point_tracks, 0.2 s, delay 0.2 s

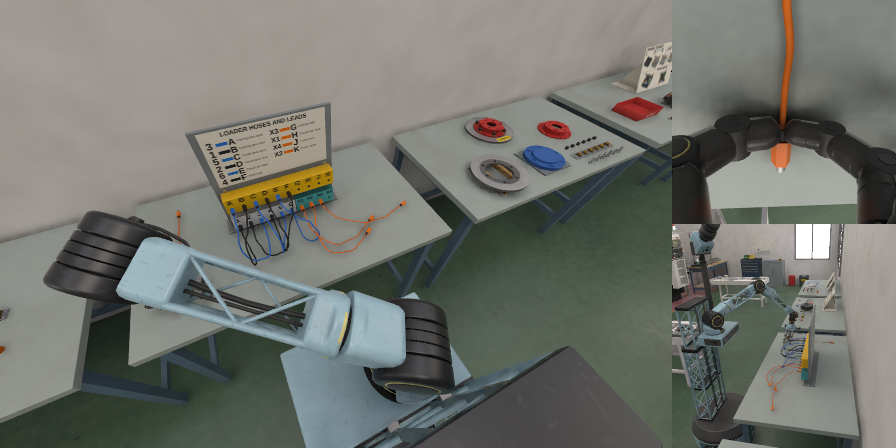R -581 287 934, 11 71 70, 92 -34 20, 1, tips 0 -14 158, 30 115 164, 0 10 160, -30 115 165. Base. Camera 915, 0 -62 -78
0: (155.9, 283.9, 0.850)
1: (172.6, 302.9, 0.932)
2: (178.6, 300.6, 0.936)
3: (0.000, -0.014, 0.158)
4: (0.030, 0.115, 0.164)
5: (0.000, 0.010, 0.160)
6: (-0.030, 0.115, 0.165)
base: (0.000, 0.000, 0.000)

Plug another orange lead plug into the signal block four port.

0: (155.6, 282.5, 0.847)
1: (172.3, 301.9, 0.928)
2: (178.1, 299.7, 0.932)
3: (0.000, -0.011, 0.156)
4: (0.030, 0.117, 0.163)
5: (0.000, 0.005, 0.158)
6: (-0.030, 0.117, 0.163)
